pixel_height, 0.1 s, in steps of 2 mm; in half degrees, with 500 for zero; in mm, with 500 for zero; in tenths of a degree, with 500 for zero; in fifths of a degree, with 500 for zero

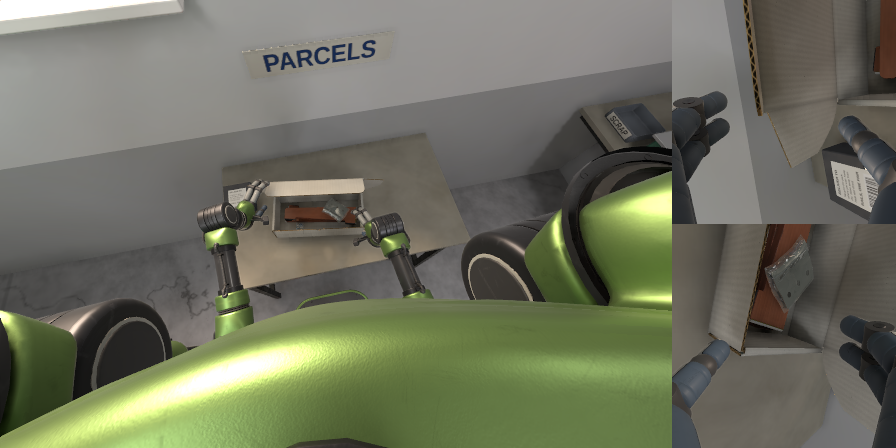R 92 867 341, -35 70 62, -35 -71 61, 88, tips 0 -53 146, 12 51 147, -12 52 146. L -251 759 398, 30 48 83, -16 88 -45, 88, tips 0 53 145, 12 -52 147, -12 -52 147. Base. Head -12 69. Camera 1814, 0 93 36, 100 0 0

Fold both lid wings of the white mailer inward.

R375212492513511506500t500500500i500500500m500500500 L246191523499491500501t500500500i500500500m500500500 B500500500
